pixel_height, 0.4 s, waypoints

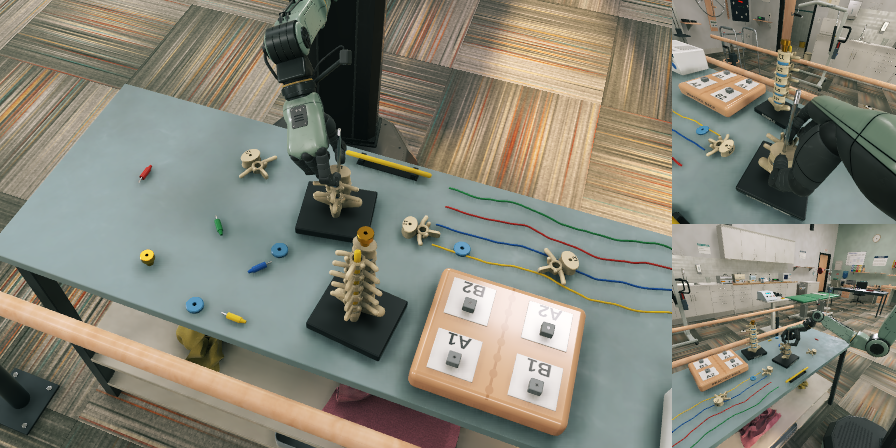R 12 970 835, 44 89 -11, -17 -4 -98, 16, tips 23 31 129, 23 79 131, 8 54 75, -14 52 67. Base. Camera 1097, 0 81 59, 100 -1 0

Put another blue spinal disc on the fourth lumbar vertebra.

R313177150500505502513t499492500i499511500m500500510r500497511
